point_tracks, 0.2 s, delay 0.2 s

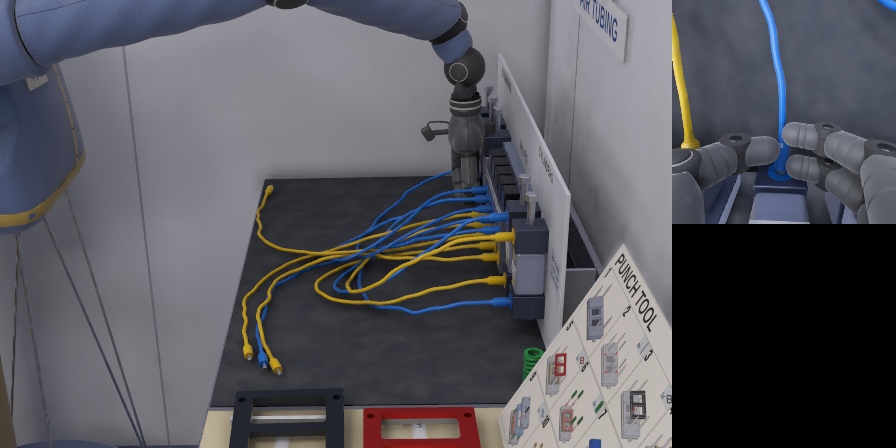R 258 -49 2001, 8 92 39, 4 -40 92, 3, tips 0 -15 159, 15 8 161, -15 13 160. Base. Camera 821, -3 -92 -40
0: (465.7, 139.6, 1.954)
1: (467.8, 200.1, 1.990)
2: (466.8, 195.7, 2.011)
3: (0.000, -0.015, 0.159)
4: (0.015, 0.008, 0.161)
5: (-0.015, 0.013, 0.160)
base: (0.000, 0.000, 0.000)

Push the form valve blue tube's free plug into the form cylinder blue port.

0: (466.5, 140.7, 1.955)
1: (468.8, 202.7, 1.984)
2: (467.2, 195.3, 2.019)
3: (0.000, -0.022, 0.159)
4: (0.015, 0.021, 0.160)
5: (-0.015, 0.021, 0.160)
